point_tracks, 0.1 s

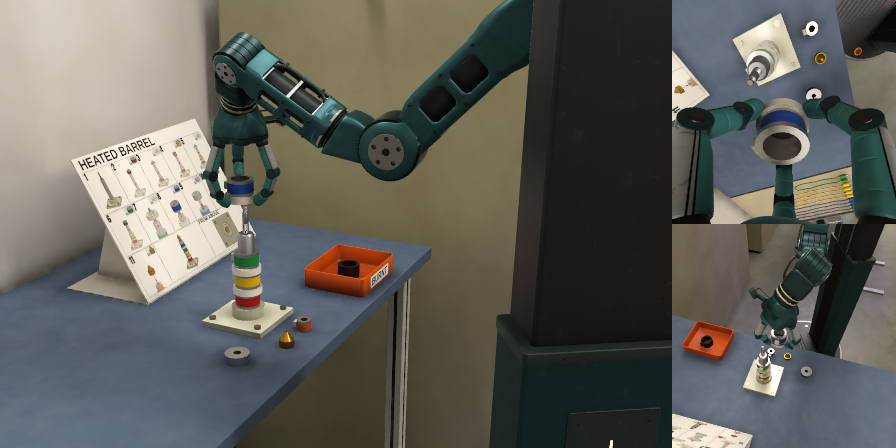R -157 -47 1406, 0 95 31, 18 31 -93, 44, tips 0 -31 151, 26 15 152, -27 15 151. Base. Camera 652, 0 -95 -32
0: (238.1, 123.1, 1.368)
1: (239.1, 189.2, 1.436)
2: (242.2, 199.9, 1.376)
3: (0.000, -0.031, 0.151)
4: (0.026, 0.015, 0.152)
5: (-0.027, 0.015, 0.151)
base: (0.000, 0.000, 0.000)

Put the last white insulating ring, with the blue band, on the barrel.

0: (241.2, 121.6, 1.407)
1: (243.1, 187.1, 1.468)
2: (243.7, 195.2, 1.421)
3: (0.000, -0.021, 0.148)
4: (0.014, 0.008, 0.147)
5: (-0.014, 0.009, 0.147)
